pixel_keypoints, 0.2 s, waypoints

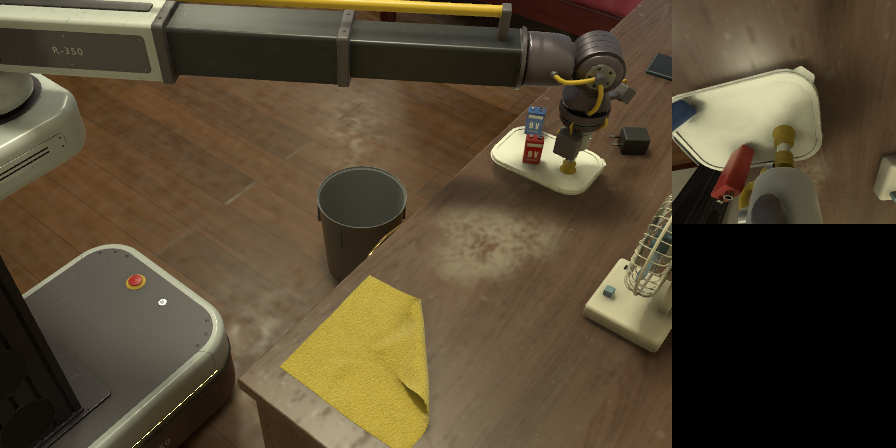R 356 -81 1093, 3 70 71, 76 45 -47, 0. Camera 1560, -2 -70 -71

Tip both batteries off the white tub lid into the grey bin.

R726312513705402512716410512
